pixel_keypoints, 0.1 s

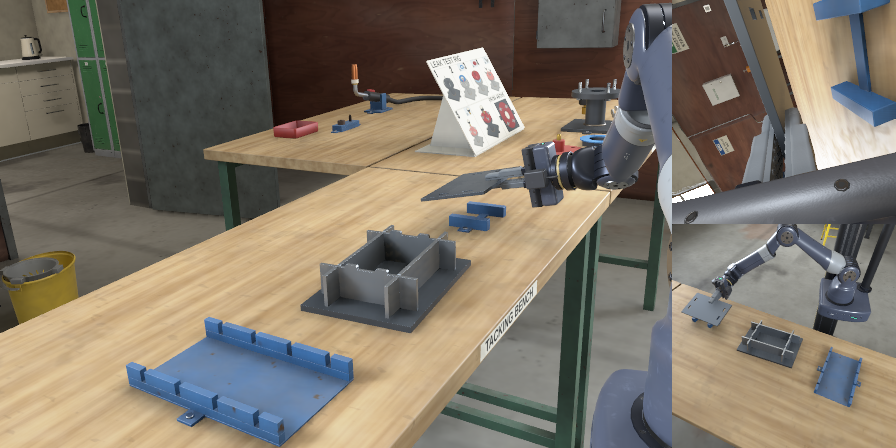R 304 -84 1254, -80 8 60, 24 95 19, 6. Base. Camera 440, -6 -94 -32

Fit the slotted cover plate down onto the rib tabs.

R710425469646427469648443469 B500500500
